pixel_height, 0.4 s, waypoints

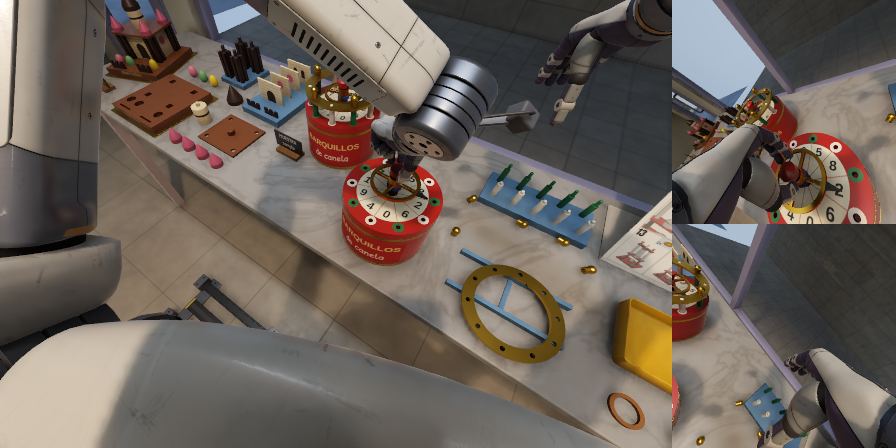R 341 239 397, 0 100 0, 26 0 97, 96, tips 15 -12 123, 21 106 124, 4 106 125, -13 107 122, -28 104 102. L 113 342 345, 1 100 6, 6 6 -100, 33, tips 15 -23 124, 24 -70 126, 6 -71 126, -10 -40 66, -21 -39 59. Camera 550, 0 84 55, 100 0 0

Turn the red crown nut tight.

R550095311500500500500 L398167207499388500491t501500500i500511499m500510499r500500500l501500500
